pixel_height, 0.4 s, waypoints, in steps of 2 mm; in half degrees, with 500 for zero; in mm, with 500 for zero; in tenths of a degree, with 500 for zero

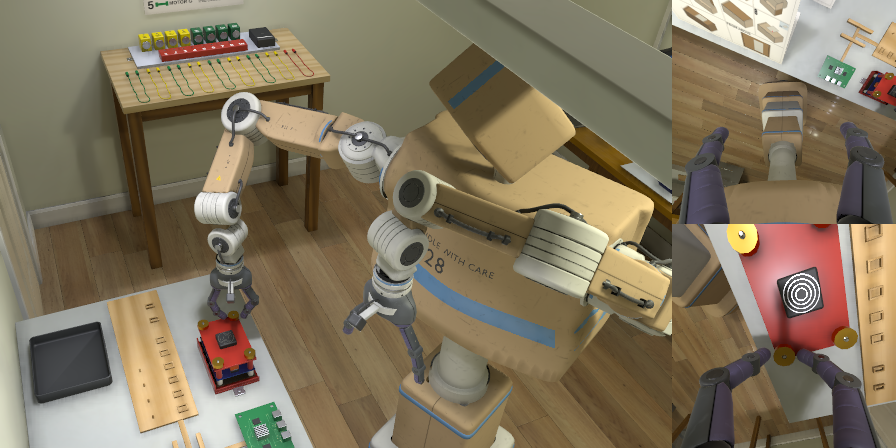R -178 1179 1127, 1 100 0, -100 1 -8, 30, tips 0 -24 146, 0 23 147. L 120 862 752, 0 100 0, -75 0 67, 126, tips 0 75 146, 0 -74 147. Base. Camera 2095, 3 62 78, 100 -5 0

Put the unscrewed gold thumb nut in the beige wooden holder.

R232313458500500500476t500508500i500489497 L382350616500500500500 B500500500
